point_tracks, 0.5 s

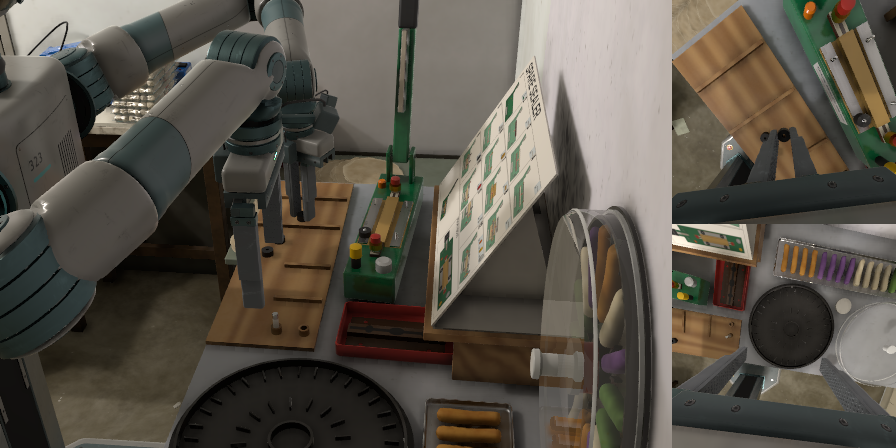R -89 50 1013, 3 85 53, -10 53 -84, 128. L -63 -24 1528, 4 85 53, 83 27 -49, 20. Base. Camera 870, -3 -85 -53
0: (255.5, 178.3, 0.949)
1: (273.3, 230.8, 1.075)
2: (251.9, 299.2, 0.950)
10: (297.5, 153.0, 1.464)
11: (310.3, 212.8, 1.518)
12: (292.9, 207.2, 1.538)
base: (0.000, 0.000, 0.000)

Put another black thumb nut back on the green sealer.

0: (256.1, 179.0, 0.949)
1: (273.8, 231.4, 1.075)
2: (252.5, 299.9, 0.950)
10: (354.4, 147.8, 1.406)
11: (364.3, 207.8, 1.468)
12: (346.9, 206.9, 1.472)
